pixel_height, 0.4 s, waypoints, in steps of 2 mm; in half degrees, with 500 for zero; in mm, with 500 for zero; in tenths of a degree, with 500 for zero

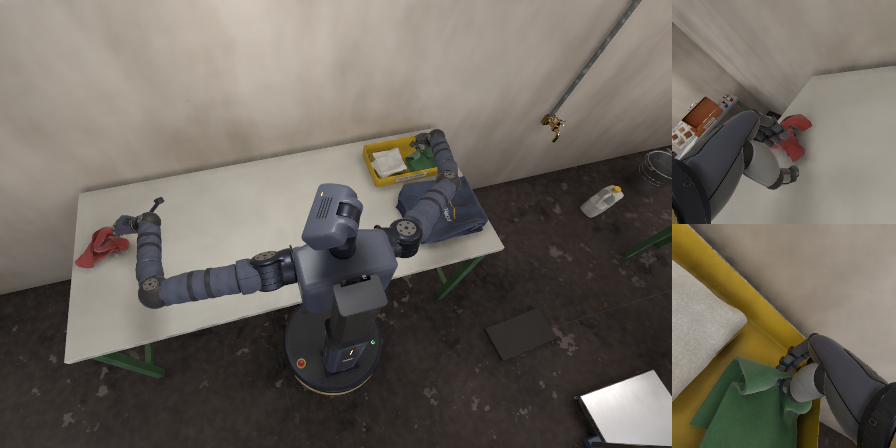R 482 1316 1194, 14 99 1, -24 3 97, 6, tips 10 39 123, 21 58 125, 4 61 125, -13 55 122, -27 56 109. L -748 1246 667, -25 97 6, 94 26 -23, 45, tips 15 -17 124, 21 -77 126, 4 -76 125, -13 -77 121, -28 -79 109. Base. Camera 2170, 4 87 50, 100 -5 0

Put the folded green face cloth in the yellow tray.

R418150423500500500494t507514495i499493497m500495498r500500500l500500500 L132230462500500500499t500500500i500501500m500500500r500500500l500500500 B500500500
